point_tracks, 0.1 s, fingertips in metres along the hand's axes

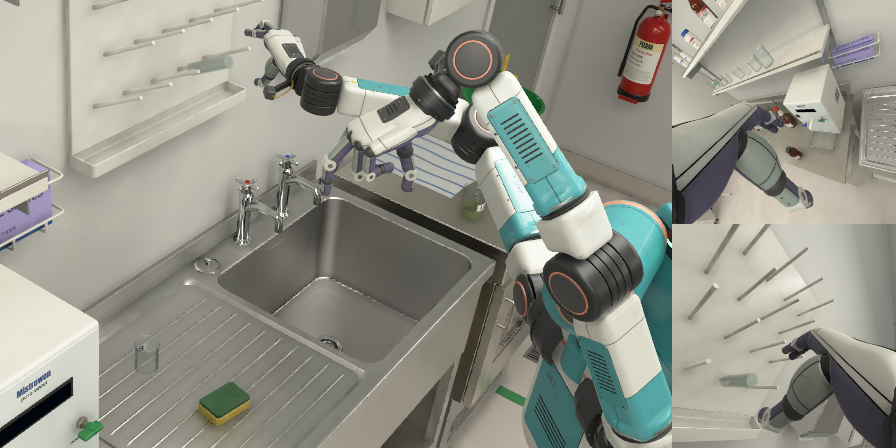R -162 -339 1960, -56 6 83, -13 -99 -2, 85, tips 15 -3 122, 24 97 121, 6 98 123, -9 32 78, -18 32 71. L 41 -55 1295, -14 82 55, 97 -1 25, 93, tips 15 10 122, 23 -103 119, 6 -105 123, -9 -32 78, -19 -32 71. Camera 1511, 13 -82 -55
0: (285.7, 42.8, 1.861)
1: (258.5, 81.3, 1.961)
2: (251.4, 29.6, 1.959)
3 thumb: (0.015, -0.003, 0.122)
4 index: (0.024, 0.097, 0.121)
5 middle: (0.006, 0.098, 0.123)
6 ring: (-0.009, 0.032, 0.078)
7 little: (-0.018, 0.032, 0.071)
10: (379.9, 101.8, 1.229)
11: (405.6, 182.0, 1.310)
12: (324.3, 181.8, 1.281)
13 thumb: (0.015, 0.010, 0.122)
14 index: (0.023, -0.103, 0.119)
15 middle: (0.006, -0.105, 0.123)
16 ring: (-0.009, -0.032, 0.078)
17 little: (-0.019, -0.032, 0.071)

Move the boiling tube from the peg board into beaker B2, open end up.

0: (271.1, 46.4, 1.886)
1: (244.3, 82.4, 1.987)
2: (239.8, 31.2, 1.985)
5 middle: (0.006, 0.097, 0.123)
10: (379.8, 101.9, 1.229)
11: (405.6, 182.0, 1.310)
12: (324.3, 181.9, 1.281)
15 middle: (0.005, -0.105, 0.123)
16 ring: (-0.009, -0.031, 0.078)
17 little: (-0.018, -0.033, 0.071)
